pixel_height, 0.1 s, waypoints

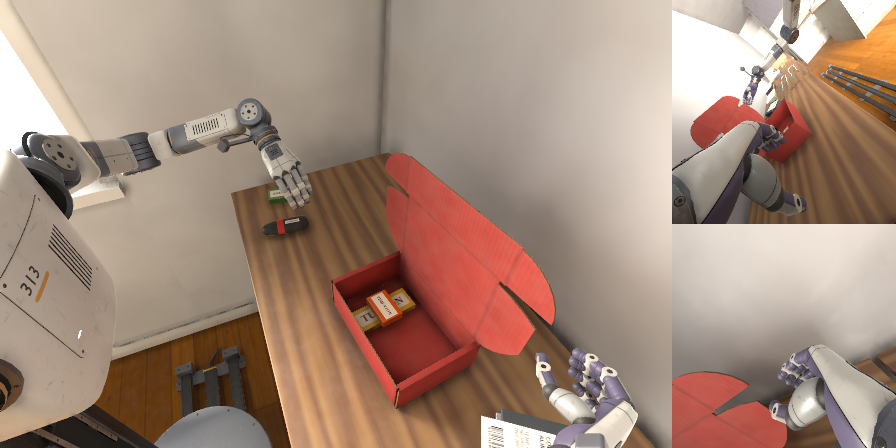R 286 489 217, -1 28 96, 100 0 1, 32, tips 15 23 124, 21 70 125, 4 71 126, -12 71 122, -27 73 109. L -142 557 680, 31 94 -17, -35 28 89, 82, tips 15 2 124, 21 -95 126, 4 -95 125, -12 -96 121, -28 -96 106. Camera 735, -4 69 72, 100 6 0

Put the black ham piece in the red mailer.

R561360247500500500500t500499500i500499500m500499500r500501500l500500500 L283198148513504500501t500500500m500500500r500500500l499499500
